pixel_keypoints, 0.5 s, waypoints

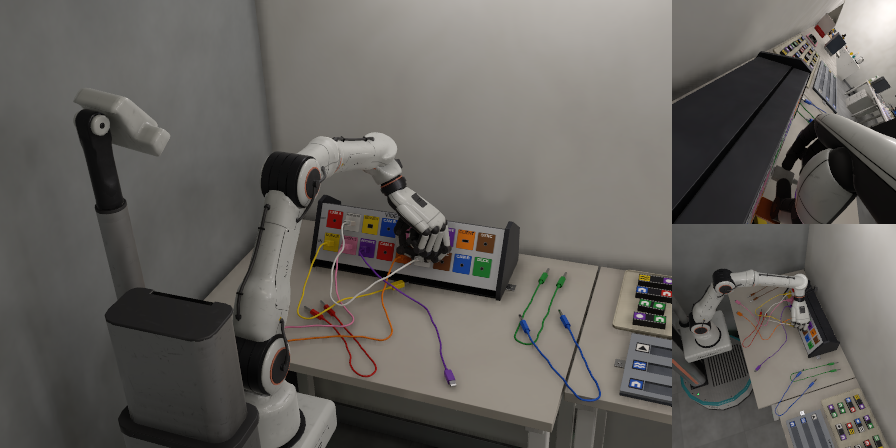R 206 92 2042, -8 92 39, 90 23 -37, 5, tips 22 49 154, 25 85 157, 9 64 89, -15 61 79, -31 59 72. Base. Camera 1178, -7 -87 -50

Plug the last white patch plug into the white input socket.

R588488503578553502585556504t507528485i506473483m500500499r500501500l500500500 B500500500
